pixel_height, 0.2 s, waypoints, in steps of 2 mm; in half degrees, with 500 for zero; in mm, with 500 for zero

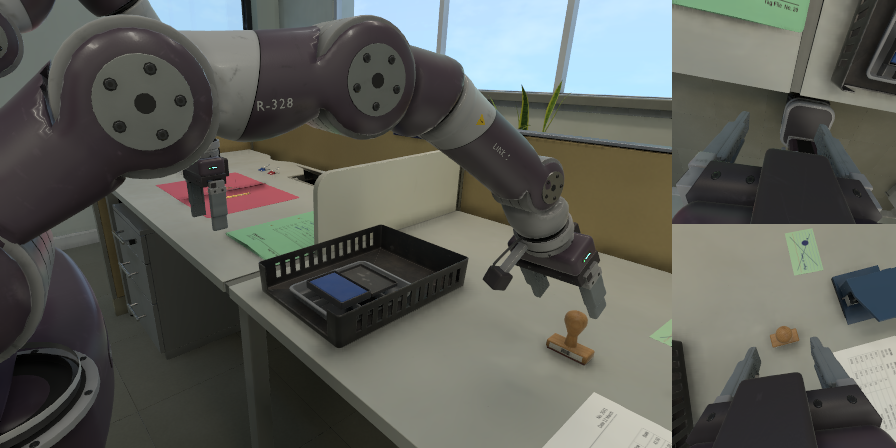R 336 314 545, 50 83 25, 54 -7 -84, 72. L -256 282 804, 0 100 0, 63 0 -78, 94. Camera 1178, 0 35 94, 100 0 0

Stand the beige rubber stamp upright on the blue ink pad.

R570298428501502500500 L208216448
